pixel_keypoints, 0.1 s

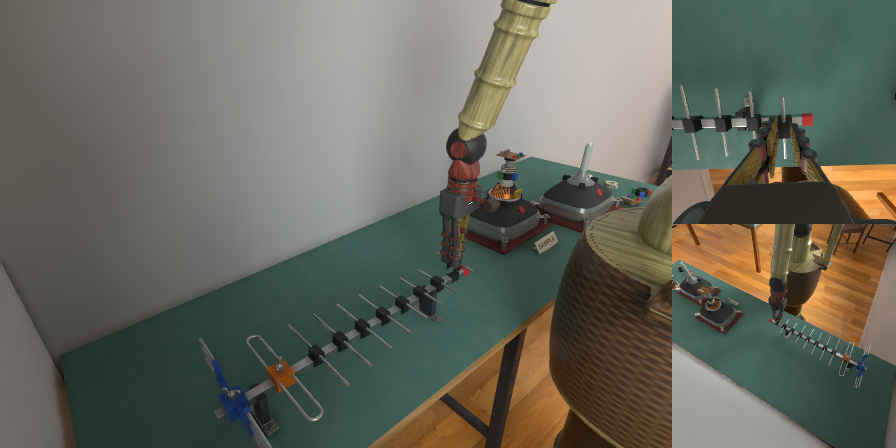R 291 77 981, 5 88 47, 79 -32 52, 19. Base. Camera 1432, -5 -88 -47

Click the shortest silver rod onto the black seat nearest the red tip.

R621483503613551505621545500 B500500500
